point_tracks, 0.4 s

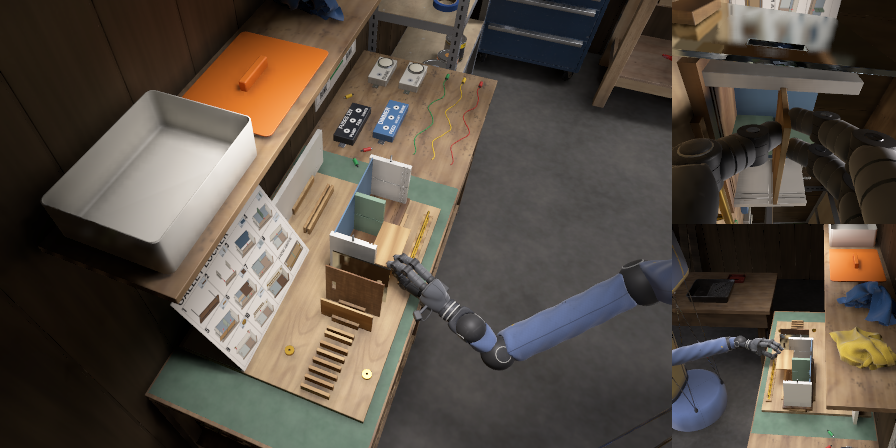R 168 117 1446, -71 -60 36, 5 -55 -83, 0, tips 0 -11 176, 15 11 177, -15 11 177. Base. Camera 1332, -1 -61 -79
0: (427.7, 291.9, 1.403)
1: (394.1, 266.0, 1.455)
2: (395.1, 262.6, 1.438)
3: (0.000, -0.011, 0.176)
4: (0.015, 0.011, 0.177)
5: (-0.015, 0.011, 0.177)
base: (0.000, 0.000, 0.000)

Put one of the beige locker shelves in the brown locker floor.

0: (426.3, 291.4, 1.404)
1: (392.8, 265.5, 1.455)
2: (393.8, 262.1, 1.439)
3: (0.000, 0.012, 0.164)
4: (0.015, -0.010, 0.167)
5: (-0.015, -0.010, 0.167)
